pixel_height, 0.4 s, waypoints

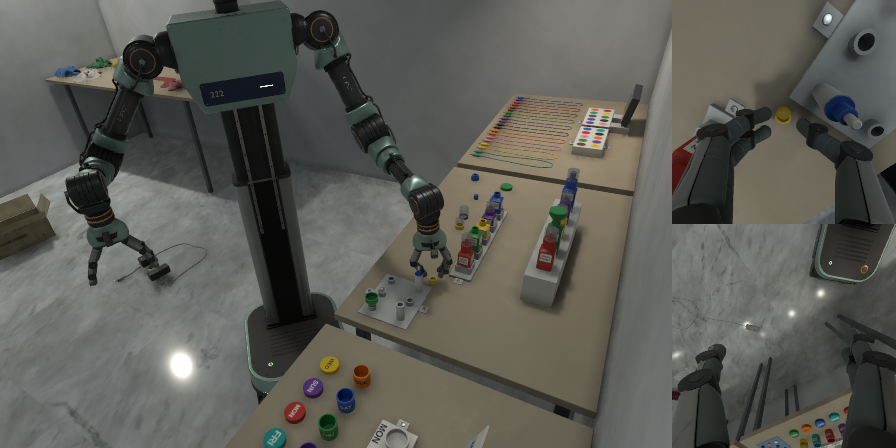R -601 675 894, 0 100 0, 90 0 43, 126, tips 0 -75 146, 12 74 147, -12 74 147. L 194 850 1008, 9 100 -1, -100 9 3, 27, tips 0 23 146, 12 -22 147, -12 -22 147. Base. Camera 897, -5 55 83, 100 9 0

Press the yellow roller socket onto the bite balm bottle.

R123269222500500500500i500500500m500500500 L431276027499499500490t500492500i500508500m500508500 B500500500
